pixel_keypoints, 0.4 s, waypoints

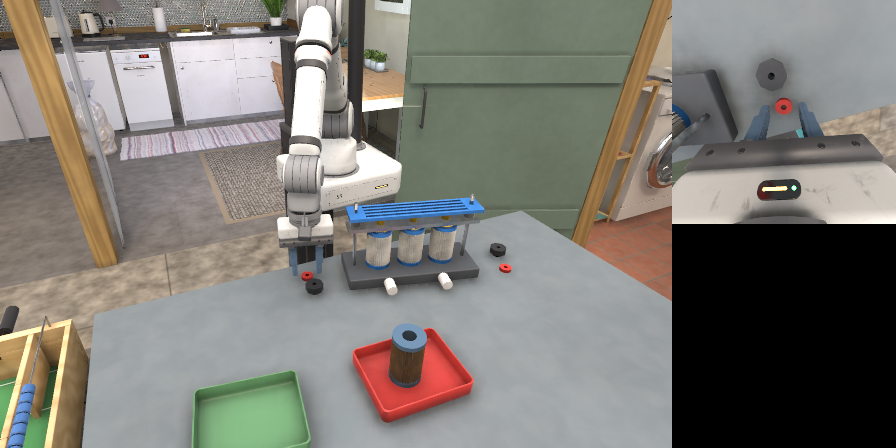R -64 96 926, -1 86 52, -99 8 -14, 41. Camera 583, 0 -86 -51

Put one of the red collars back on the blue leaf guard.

R469502509484569508457573508
